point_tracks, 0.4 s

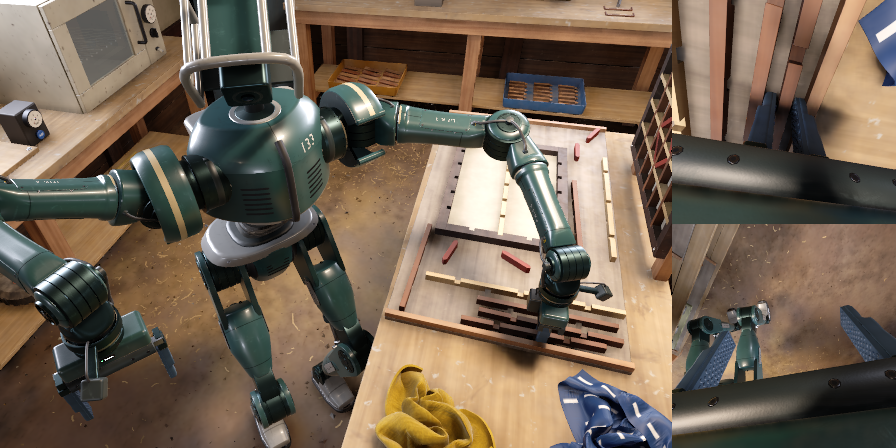R -298 237 726, 5 75 66, -85 38 -37, 110. L 427 226 1045, 5 74 67, -30 65 -70, 17. Base. Camera 1715, -5 -74 -67
0: (98.2, 338.1, 0.646)
1: (172.0, 365.6, 0.750)
2: (81.8, 411.0, 0.702)
10: (554.5, 294.6, 0.965)
11: (540.7, 339.5, 1.032)
12: (540.9, 325.0, 1.058)
base: (0.000, 0.000, 0.000)

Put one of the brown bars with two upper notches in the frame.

10: (554.5, 295.8, 0.967)
11: (540.7, 340.5, 1.034)
12: (540.9, 326.1, 1.060)
